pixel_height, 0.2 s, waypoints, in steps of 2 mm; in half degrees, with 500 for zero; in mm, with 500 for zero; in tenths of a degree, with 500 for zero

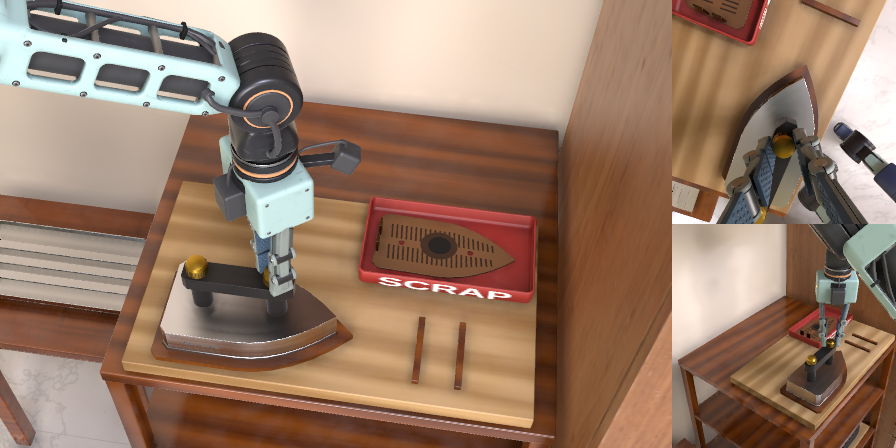R -64 841 597, 0 100 0, 46 0 -89, 24. Base. Camera 1751, 0 79 62, 100 -1 0

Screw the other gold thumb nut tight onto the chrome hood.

R273268454500505500490 B500500500
